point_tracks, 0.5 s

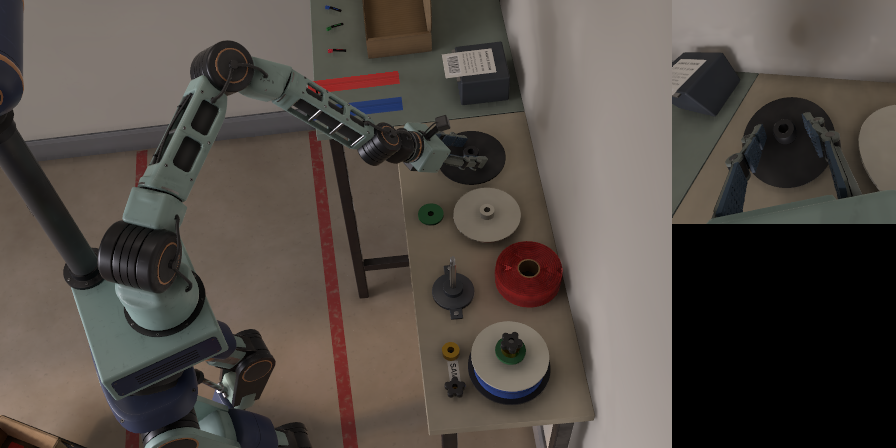R 288 -159 1933, 73 -1 69, 52 66 -54, 61. Camera 2346, -12 -57 -81
0: (431.1, 147.4, 1.850)
1: (456.0, 138.8, 1.955)
2: (478.3, 161.8, 1.911)

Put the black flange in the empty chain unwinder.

0: (431.1, 148.1, 1.852)
1: (461.2, 144.5, 1.945)
2: (472.9, 156.2, 1.923)
